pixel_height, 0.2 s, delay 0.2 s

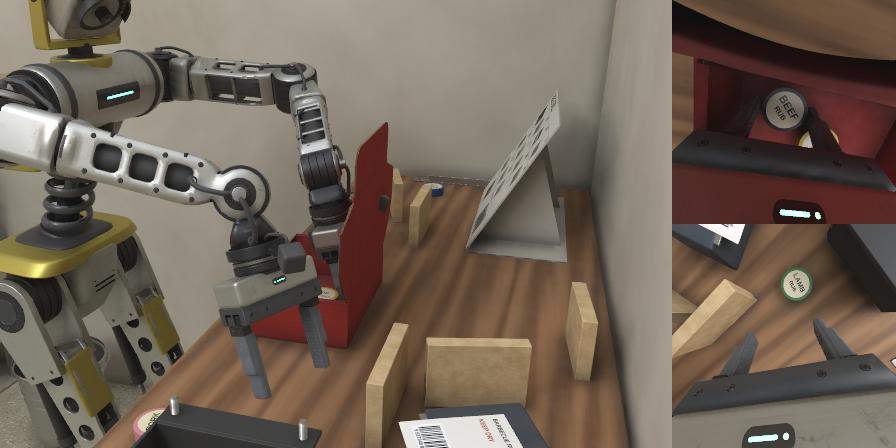R -49 421 670, 26 93 -26, -71 0 -71, 78. L 26 498 1062, 25 97 -7, -26 0 -96, 64. Base. Camera 515, 0 34 94, 100 0 0

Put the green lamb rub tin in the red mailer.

R299412078498508498500 L350289009500500500501 B500500500
